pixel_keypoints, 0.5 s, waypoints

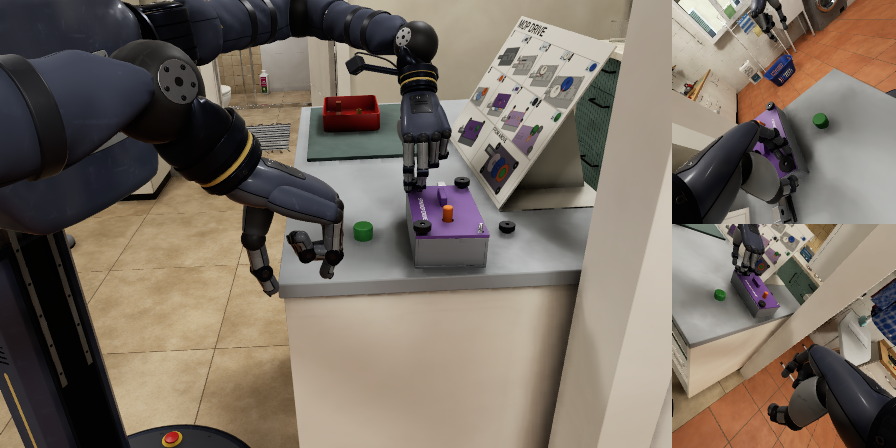R -35 49 529, 4 89 45, 90 -23 36, 27, tips 15 17 124, 15 75 125, 6 43 74, -10 41 66, -21 39 59. L 125 -75 884, 4 89 46, 0 -46 89, 31, tips 15 -23 124, 24 -70 125, 5 -70 125, -10 -41 61, -22 -40 55. Base. Camera 1286, -4 -89 -45

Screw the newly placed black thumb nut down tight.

R454401498444582500484566497t500500500i500500500m500500500l500499499 L576323498561425493588438503t500500500i500499500m501499500r500500503l500500503 B500500500
